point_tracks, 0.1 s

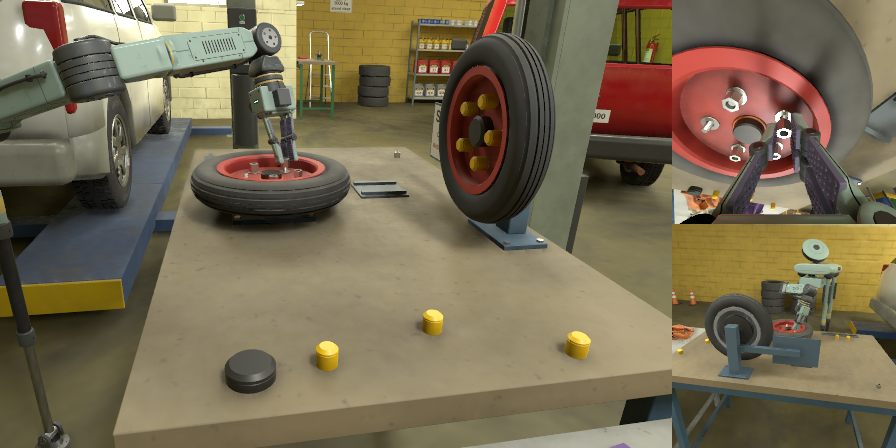R -115 -152 1088, 20 98 9, 75 -21 63, 16. Base. Camera 357, 3 -93 -35
0: (271.7, 99.9, 1.077)
1: (276.3, 155.2, 1.076)
2: (289.7, 153.2, 1.099)
base: (0.000, 0.000, 0.000)

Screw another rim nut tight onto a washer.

0: (271.7, 102.8, 1.079)
1: (277.4, 157.8, 1.080)
2: (288.7, 156.1, 1.100)
